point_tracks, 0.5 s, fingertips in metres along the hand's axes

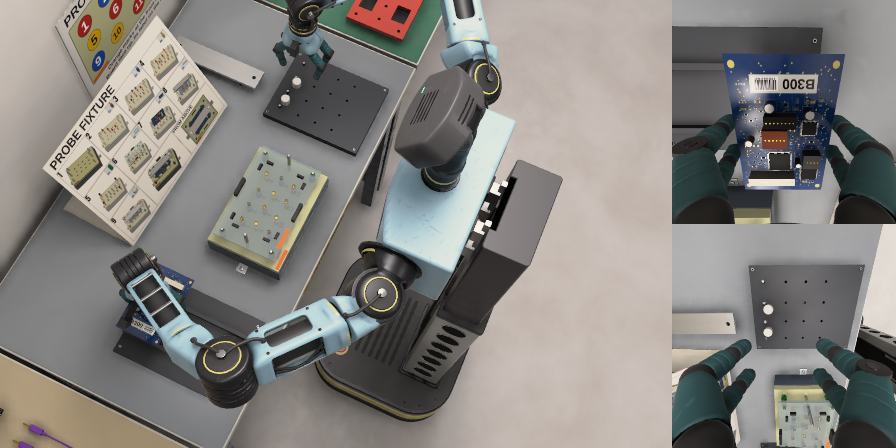R -73 -365 1740, -4 36 93, 91 41 -12, 67, tips 18 -41 131, 19 41 131, -19 41 131, -19 -41 131. L -384 165 1644, -4 36 93, -90 -41 12, 95, tips 19 55 131, 19 -56 131, -19 -56 132, -19 55 131. Base. Camera 1672, 4 -36 -93
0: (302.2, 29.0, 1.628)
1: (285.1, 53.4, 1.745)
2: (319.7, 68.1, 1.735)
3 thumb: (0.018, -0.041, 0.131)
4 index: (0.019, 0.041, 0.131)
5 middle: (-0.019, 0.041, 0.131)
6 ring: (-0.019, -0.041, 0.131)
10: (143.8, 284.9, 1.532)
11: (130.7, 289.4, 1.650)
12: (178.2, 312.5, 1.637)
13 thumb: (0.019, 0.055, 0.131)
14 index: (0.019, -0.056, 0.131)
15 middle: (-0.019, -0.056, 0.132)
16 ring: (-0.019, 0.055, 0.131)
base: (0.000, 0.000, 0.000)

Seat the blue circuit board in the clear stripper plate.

0: (302.2, 28.9, 1.628)
1: (285.0, 53.3, 1.745)
2: (319.8, 68.0, 1.735)
3 thumb: (0.018, -0.042, 0.131)
4 index: (0.019, 0.042, 0.131)
10: (185.4, 233.3, 1.505)
11: (172.6, 243.2, 1.624)
12: (214.8, 263.3, 1.611)
13 thumb: (0.019, 0.046, 0.133)
14 index: (0.019, -0.042, 0.133)
15 middle: (-0.019, -0.042, 0.134)
16 ring: (-0.019, 0.042, 0.133)
